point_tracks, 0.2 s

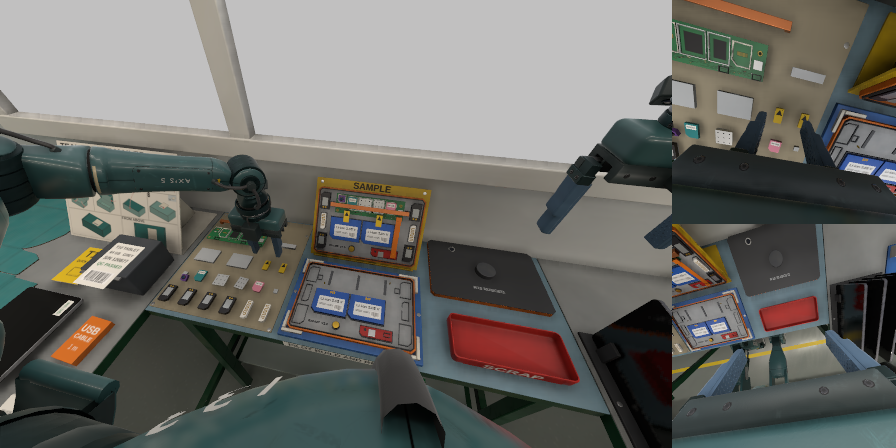R 324 6 300, 0 73 69, 98 14 -15, 110. L -167 62 601, 0 73 69, 98 14 -14, 48. Base. Head 12 43. Camera 1269, 0 -73 -69
0: (704.3, 130.5, 0.217)
1: (543.2, 220.3, 0.310)
2: (665.8, 236.1, 0.290)
10: (255.0, 210.9, 0.519)
11: (279.3, 250.6, 0.596)
12: (252.9, 246.4, 0.606)
base: (0.000, 0.000, 0.000)
head: (0.209, 0.758)

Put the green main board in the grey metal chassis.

0: (704.4, 130.3, 0.217)
1: (543.3, 220.2, 0.310)
2: (666.0, 235.9, 0.290)
10: (237.9, 200.0, 0.545)
11: (263.1, 239.4, 0.623)
12: (238.0, 235.4, 0.633)
